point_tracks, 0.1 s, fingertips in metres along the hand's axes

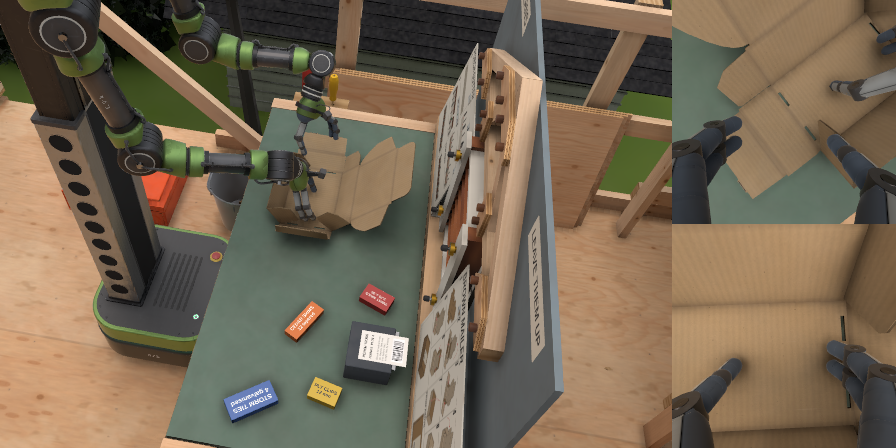R -72 -63 1832, 29 63 72, -10 77 -63, 92, tips 0 -55 145, 12 54 147, -12 54 146. L -51 -243 1879, 19 76 63, -78 50 -37, 93, tips 0 56 145, 12 -53 147, -12 -54 146. Base. Camera 1472, 6 -60 -80
0: (296.1, 172.7, 1.745)
1: (312.5, 187.0, 1.867)
2: (307.6, 216.0, 1.796)
3 thumb: (0.000, -0.055, 0.145)
4 index: (0.012, 0.054, 0.147)
5 middle: (-0.012, 0.054, 0.146)
10: (309.3, 106.0, 1.804)
11: (302.8, 149.9, 1.858)
12: (332.7, 132.7, 1.900)
13 thumb: (0.000, 0.056, 0.145)
14 index: (0.012, -0.053, 0.147)
15 middle: (-0.012, -0.054, 0.146)
base: (0.000, 0.000, 0.000)

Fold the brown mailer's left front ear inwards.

0: (296.0, 175.6, 1.753)
1: (312.0, 189.7, 1.875)
2: (307.1, 218.5, 1.804)
3 thumb: (0.000, -0.055, 0.146)
5 middle: (-0.012, 0.051, 0.148)
10: (317.6, 96.8, 1.756)
11: (314.1, 142.3, 1.813)
12: (339.0, 120.9, 1.863)
14 index: (0.012, -0.054, 0.147)
15 middle: (-0.012, -0.054, 0.147)
